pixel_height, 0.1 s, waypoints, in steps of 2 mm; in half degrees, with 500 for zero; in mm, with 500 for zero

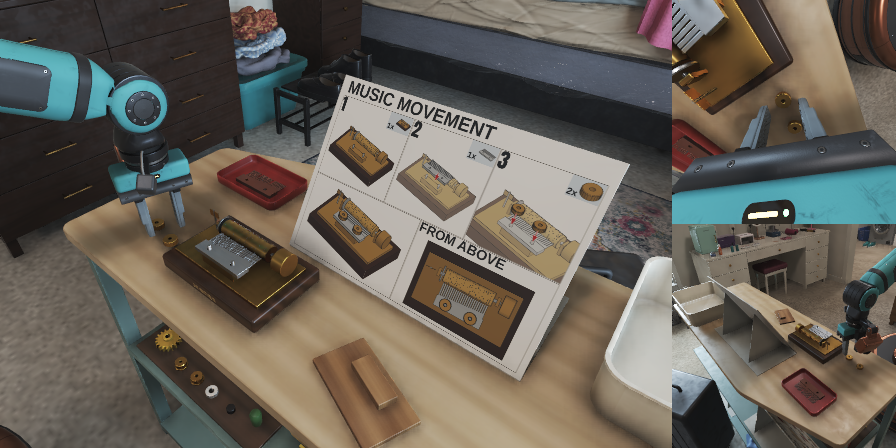R -285 496 621, 0 100 0, -85 0 -52, 40. Camera 1304, 1 62 78, 100 -1 0

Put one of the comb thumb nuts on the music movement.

R166229396
